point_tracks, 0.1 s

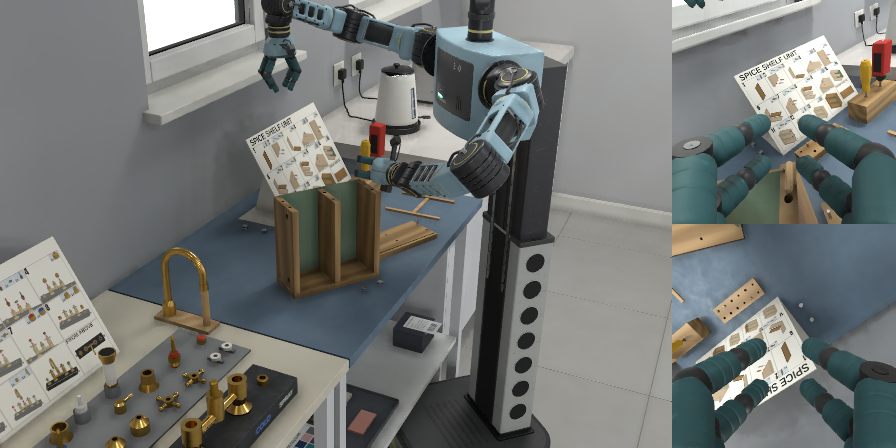R -151 -381 2185, 0 90 43, -90 19 -40, 26, tips 19 -21 131, 19 21 131, -19 21 131, -19 -21 131. L 78 -151 2077, -51 -21 84, 85 7 53, 20, tips 19 18 131, 19 -18 131, -19 -18 131, -19 18 131. Base. Camera 1869, 0 -90 -43
0: (278.2, 39.9, 2.133)
1: (287.3, 82.7, 2.194)
2: (271.9, 84.8, 2.176)
3: (0.019, -0.021, 0.131)
4: (0.019, 0.021, 0.131)
5: (-0.019, 0.021, 0.131)
6: (-0.019, -0.021, 0.131)
10: (390.8, 172.2, 1.977)
11: (371.1, 165.8, 2.087)
12: (358.5, 164.1, 2.066)
13: (0.019, 0.018, 0.131)
14: (0.019, -0.018, 0.131)
15: (-0.019, -0.018, 0.131)
16: (-0.019, 0.018, 0.131)
base: (0.000, 0.000, 0.000)

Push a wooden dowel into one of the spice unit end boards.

0: (278.4, 39.8, 2.133)
1: (287.4, 82.6, 2.194)
2: (272.0, 84.7, 2.176)
10: (391.4, 176.8, 1.980)
11: (371.7, 170.1, 2.091)
12: (359.1, 168.5, 2.070)
